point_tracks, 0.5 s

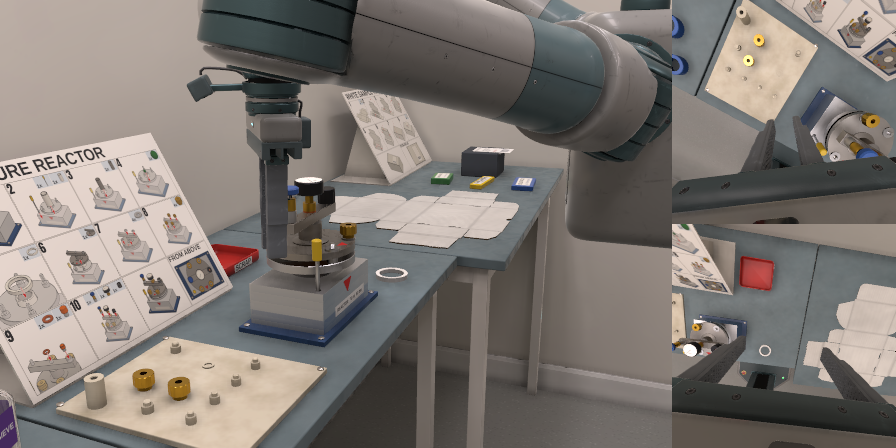R -28 -292 1228, 2 96 27, 41 -25 87, 128. L -79 25 848, -1 96 26, -26 -26 93, 30. Base. Camera 414, -2 -96 -27
0: (317.9, -4.7, 1.196)
1: (301.3, 66.1, 1.163)
2: (336.4, 62.5, 1.293)
10: (271.7, 148.5, 0.816)
11: (269.7, 237.0, 0.871)
12: (276.5, 248.4, 0.824)
base: (0.000, 0.000, 0.000)

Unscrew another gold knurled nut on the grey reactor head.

0: (318.0, -4.7, 1.196)
1: (301.3, 66.0, 1.163)
2: (336.4, 62.6, 1.293)
10: (346.0, 120.5, 0.908)
11: (359.6, 204.1, 0.953)
12: (330.0, 208.7, 0.926)
